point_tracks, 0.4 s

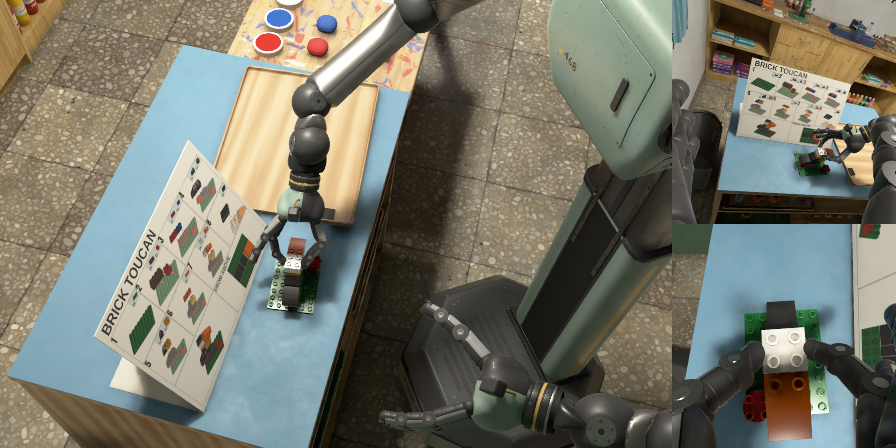R -83 70 1475, -14 95 29, -99 -15 2, 24, tips 0 -22 144, 23 77 145, 0 21 146, -23 78 145. L 102 181 951, -88 -22 41, 35 -90 27, 126, tips 0 76 145, 23 -74 147, 0 -74 147, -23 -74 147. Base. Camera 2166, 2 -53 -85
0: (300.9, 200.3, 1.440)
1: (304.2, 259.9, 1.475)
2: (282.1, 256.4, 1.476)
3: (0.000, -0.022, 0.144)
4: (0.023, 0.077, 0.145)
5: (0.000, 0.021, 0.146)
6: (-0.023, 0.078, 0.145)
10: (506.2, 395.0, 0.902)
11: (432.5, 311.9, 0.971)
12: (395.6, 420.3, 0.932)
13: (0.000, 0.076, 0.145)
14: (0.023, -0.074, 0.147)
15: (0.000, -0.074, 0.147)
16: (-0.023, -0.074, 0.147)
base: (0.000, 0.000, 0.000)

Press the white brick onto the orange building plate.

0: (300.9, 202.6, 1.447)
1: (300.7, 261.1, 1.482)
2: (285.9, 258.8, 1.483)
3: (0.000, 0.006, 0.131)
4: (0.023, 0.078, 0.145)
5: (0.000, -0.021, 0.122)
10: (505.6, 395.2, 0.902)
11: (431.9, 312.1, 0.971)
12: (395.0, 420.5, 0.932)
